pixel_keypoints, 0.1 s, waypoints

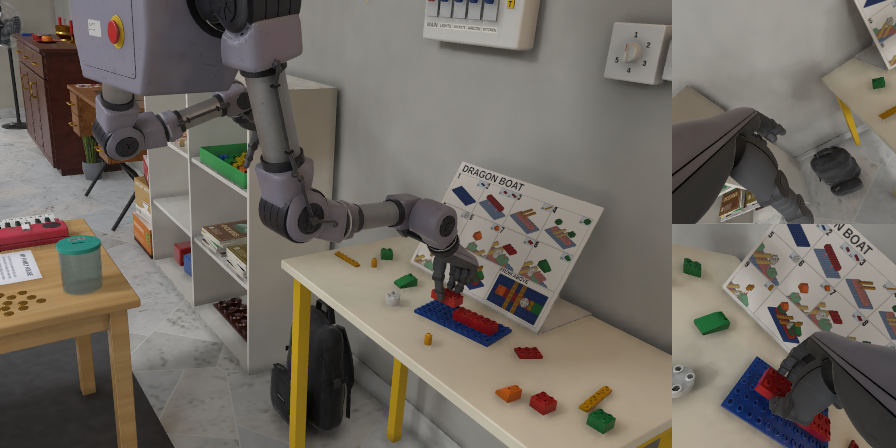R 244 151 1341, -6 94 34, 70 -21 68, 26, tips 15 26 124, 22 67 125, 5 67 125, -12 43 56, -28 40 50. L -198 -173 1690, -5 94 35, -75 19 -63, 96, tips 15 12 123, 26 -105 124, 5 -106 125, -16 -106 122, -40 -102 103. Base. Camera 647, 5 -94 -34

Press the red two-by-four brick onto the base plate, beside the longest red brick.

R610531516600608519608602511t503527490i499484495m500485494r500500500l500500500 L429341500411410500445402500 B500500500
